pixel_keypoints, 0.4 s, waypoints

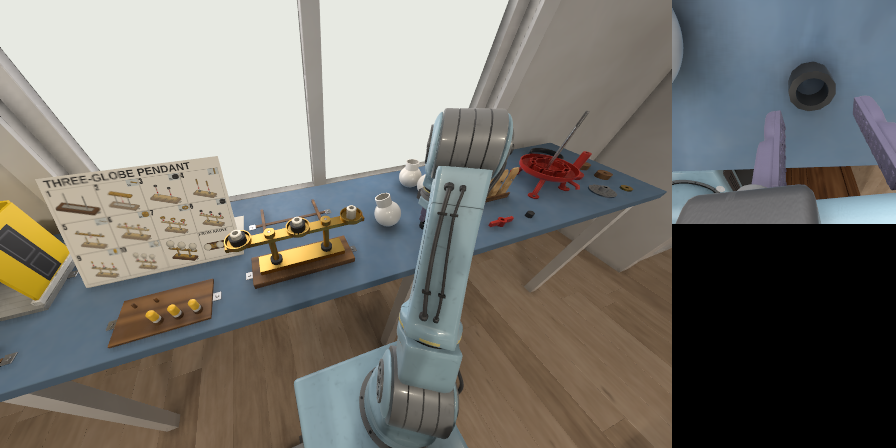R 298 -23 769, -1 73 69, 89 -31 33, 49. Base. Camera 1429, 0 -72 -69

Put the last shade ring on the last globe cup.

R594457538576504535592495533 B500500500
